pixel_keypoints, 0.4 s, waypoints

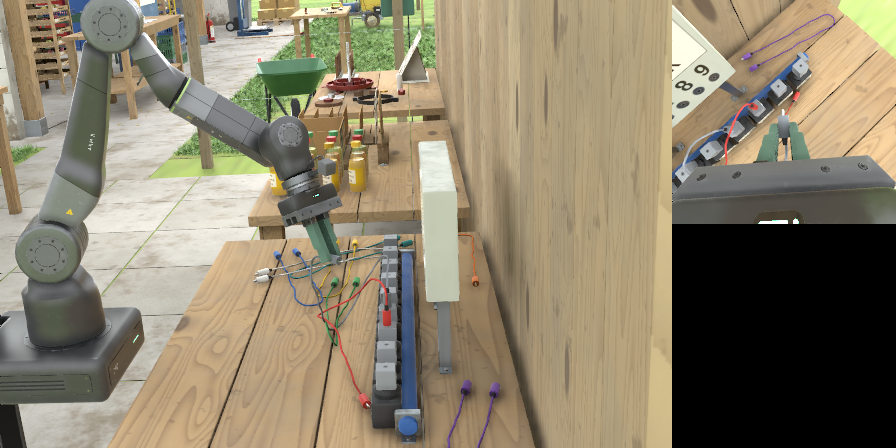R -12 54 1587, 37 93 -1, -68 26 -69, 14. Base. Camera 794, -7 -95 -31

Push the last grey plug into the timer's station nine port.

R501463500533543513531549516
